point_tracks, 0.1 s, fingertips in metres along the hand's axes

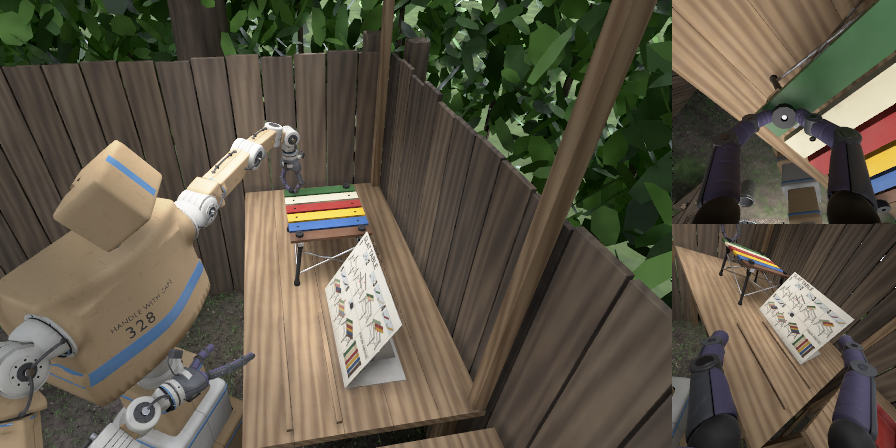R -263 315 1011, 54 -31 78, 81 -4 -58, 126, tips 0 -74 146, 0 74 147. L -183 -147 1727, -1 80 60, 86 31 -40, 22, tips 0 20 145, 0 -19 146. Base. Camera 1151, 1 -80 -60
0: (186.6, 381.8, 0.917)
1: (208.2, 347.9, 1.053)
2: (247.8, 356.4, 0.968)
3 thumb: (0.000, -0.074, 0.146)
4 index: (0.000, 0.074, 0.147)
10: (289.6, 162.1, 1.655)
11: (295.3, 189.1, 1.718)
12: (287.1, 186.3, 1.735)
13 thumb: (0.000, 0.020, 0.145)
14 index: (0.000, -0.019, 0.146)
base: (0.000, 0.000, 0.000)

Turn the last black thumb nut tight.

0: (186.6, 381.9, 0.917)
1: (208.2, 348.1, 1.053)
2: (247.8, 356.6, 0.968)
10: (289.6, 162.2, 1.654)
11: (293.4, 189.0, 1.719)
12: (288.8, 186.6, 1.733)
13 thumb: (0.000, -0.005, 0.133)
14 index: (0.000, 0.017, 0.126)
